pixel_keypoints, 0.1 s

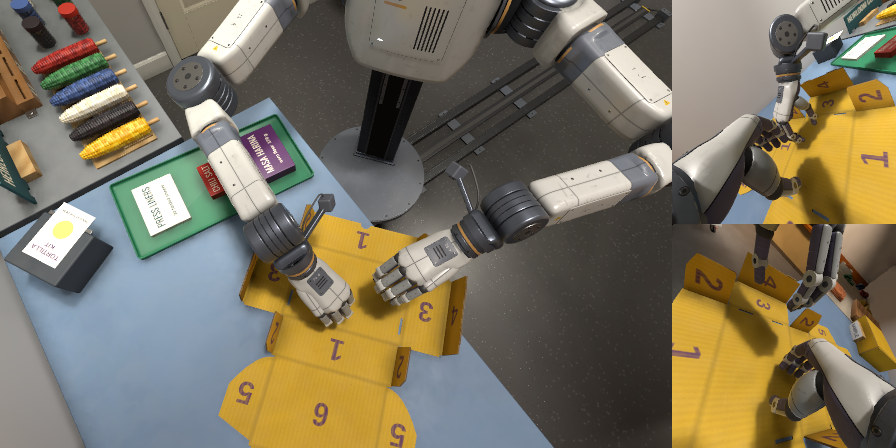R -13 137 693, -5 35 93, 76 62 -20, 42, tips 15 19 124, 21 76 125, 4 76 125, -13 77 122, -28 79 109. L 108 91 633, -29 46 84, 85 -28 45, 56, tips 15 -11 124, 22 -82 125, 4 -82 125, -13 -82 121, -28 -85 109. Base. Camera 1537, 5 -36 -93

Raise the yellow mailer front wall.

R492600476476600480503634479t500498500i500500500m500501500l500500500 L586484562569520552539545542t500500500i500500500m500500500r500500500 B500500500
